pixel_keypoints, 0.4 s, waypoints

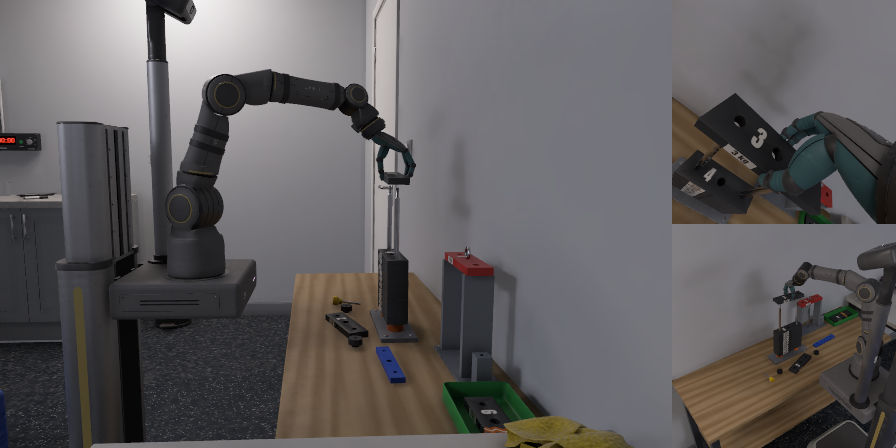R 147 -120 1295, 0 99 15, 100 1 -5, 43, tips 15 12 104, 21 66 105, 6 70 105. Base. Camera 438, 0 -99 -13

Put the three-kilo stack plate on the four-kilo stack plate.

R556360505546432500565432501t501543482i497477494m499474492 B500500500
